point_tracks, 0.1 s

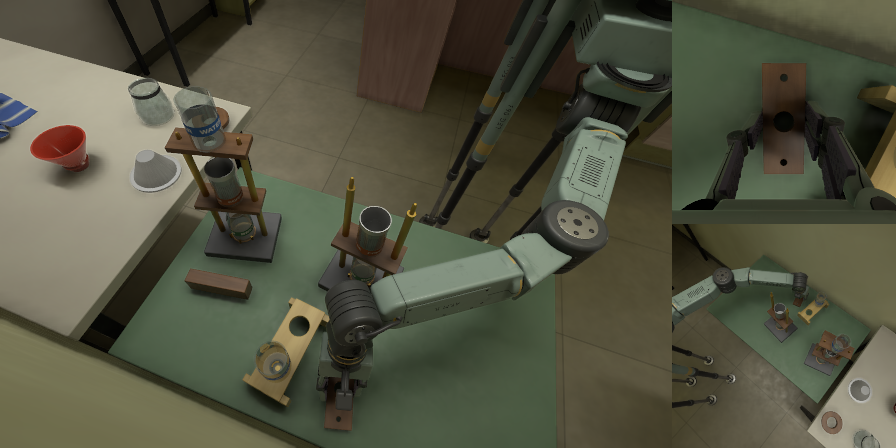R 9 309 622, -6 75 66, -100 -9 2, 50. Base. Camera 1476, 4 -54 -84
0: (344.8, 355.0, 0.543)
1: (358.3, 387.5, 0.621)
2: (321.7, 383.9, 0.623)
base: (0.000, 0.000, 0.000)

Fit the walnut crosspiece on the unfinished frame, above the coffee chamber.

0: (345.2, 353.9, 0.536)
1: (356.4, 386.8, 0.614)
2: (324.0, 383.6, 0.615)
